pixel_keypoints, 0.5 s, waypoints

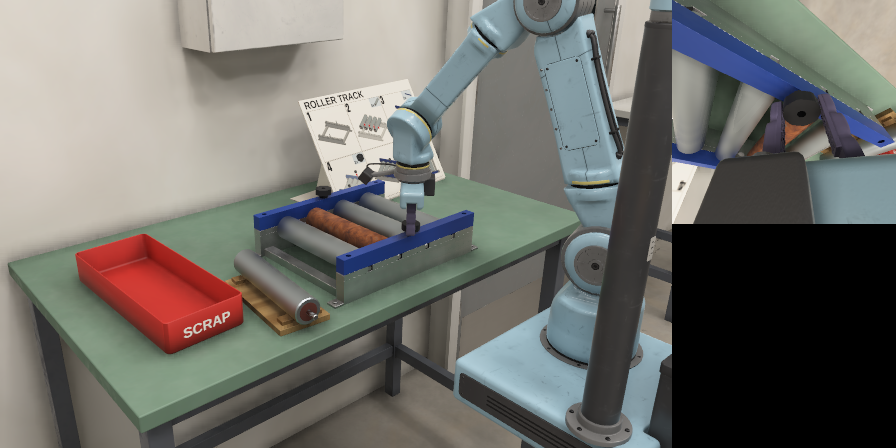R 147 -6 1277, 1 92 39, -11 39 -91, 34. Base. Camera 589, -1 -93 -38

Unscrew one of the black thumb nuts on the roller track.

R566409494560495479570498509 B500499500
